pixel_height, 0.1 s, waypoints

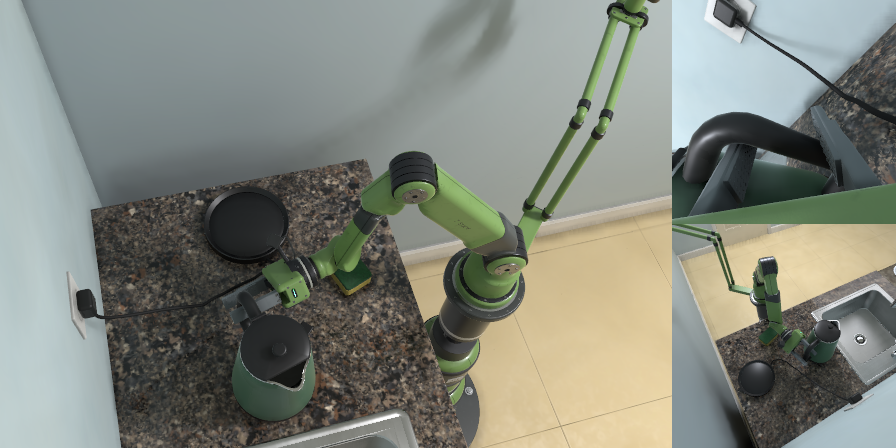R -101 1235 525, -87 9 -48, -30 67 68, 58. Camera 1377, 6 86 50, 100 -7 0

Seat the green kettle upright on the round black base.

R228305160495500498494
